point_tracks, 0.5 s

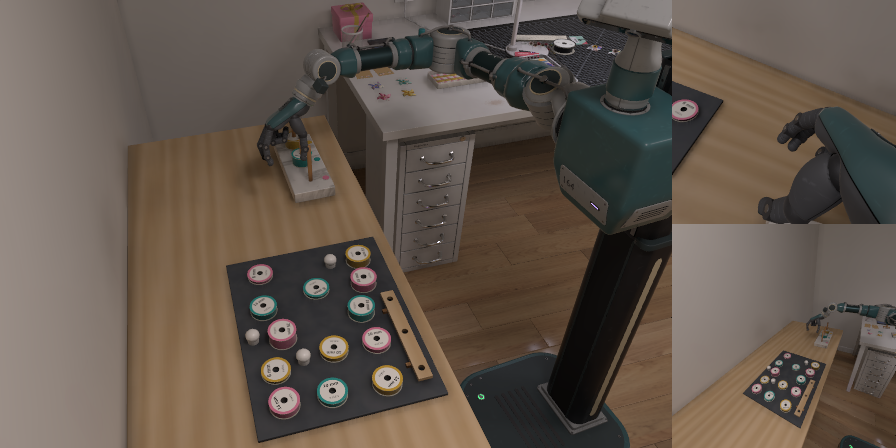R -116 -157 1410, 8 92 37, -98 14 -12, 63, tips 15 8 124, 24 86 125, 6 85 126, -10 41 66, -21 39 59. Base. Camera 948, -3 -76 -64
0: (279.4, 105.4, 1.365)
1: (302.9, 154.1, 1.415)
2: (267.9, 158.5, 1.405)
3: (0.015, 0.008, 0.124)
4: (0.024, 0.086, 0.125)
5: (0.006, 0.085, 0.126)
6: (-0.010, 0.041, 0.066)
7: (-0.021, 0.039, 0.059)
base: (0.000, 0.000, 0.000)

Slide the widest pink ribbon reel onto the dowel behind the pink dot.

0: (271.4, 142.6, 1.274)
1: (300.2, 189.4, 1.334)
2: (265.4, 200.5, 1.307)
